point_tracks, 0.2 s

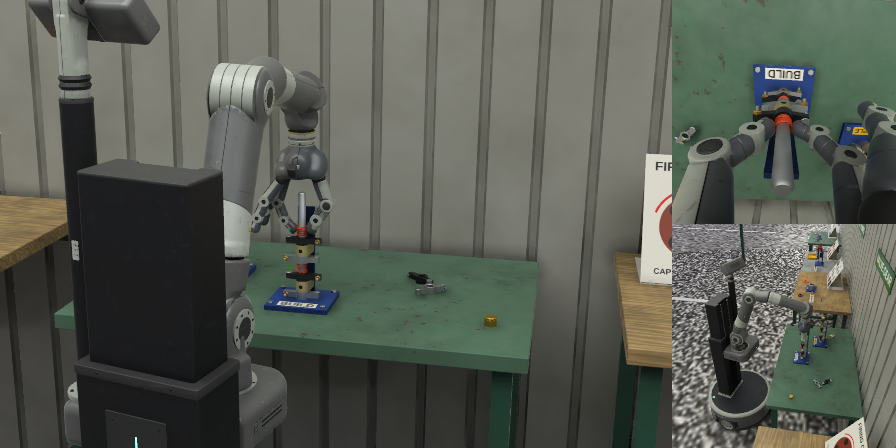R -74 -1 2124, -1 96 27, -97 -7 22, 18, tips 0 -23 176, 30 95 176, 0 19 178, -30 95 176. Base. Camera 757, 1 -96 -27
0: (300.8, 168.4, 2.091)
1: (309.5, 223.2, 2.120)
2: (292.3, 222.0, 2.128)
3: (0.000, -0.023, 0.176)
4: (0.030, 0.095, 0.176)
5: (0.000, 0.019, 0.178)
6: (-0.030, 0.095, 0.176)
base: (0.000, 0.000, 0.000)

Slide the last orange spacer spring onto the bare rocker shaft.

0: (300.7, 168.4, 2.091)
1: (310.2, 223.2, 2.119)
2: (291.6, 221.9, 2.128)
3: (0.000, -0.025, 0.176)
5: (0.000, 0.021, 0.178)
base: (0.000, 0.000, 0.001)
